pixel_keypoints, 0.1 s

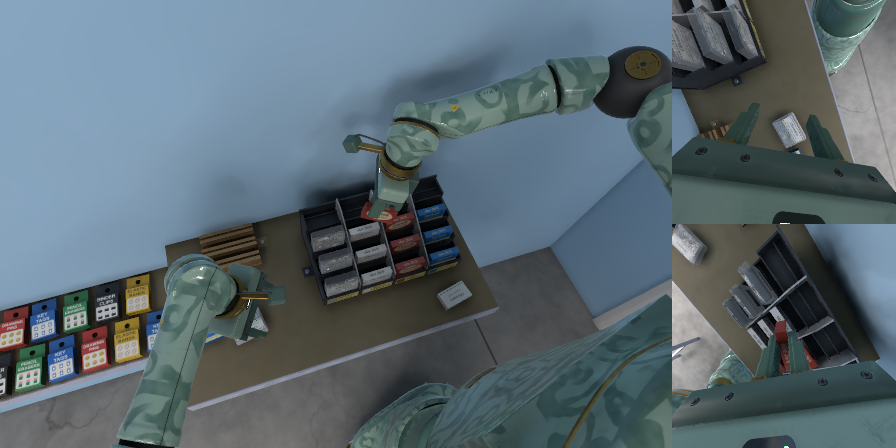R 75 -32 816, -22 54 81, 9 -82 57, 13. L -127 159 764, 30 35 89, -25 93 -28, 66. Base. Camera 869, 3 -48 -87

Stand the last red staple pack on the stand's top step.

R561394528550460536547444528 L391613536414673524411606541
